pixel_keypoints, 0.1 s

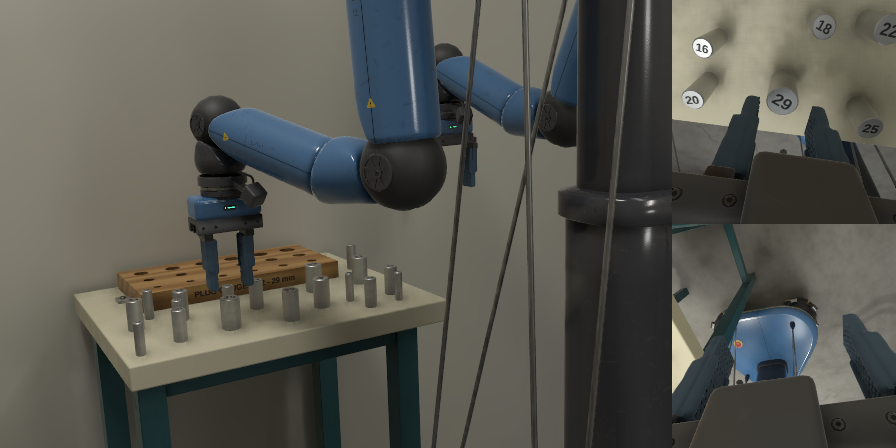R 210 -78 1492, 5 98 19, 90 -13 42, 94. L -153 79 1123, 5 98 19, 90 -13 42, 40. Base. Camera 358, -5 -98 -19

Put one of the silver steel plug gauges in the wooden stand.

R607343500 L387468502413584502373594502 B500500500
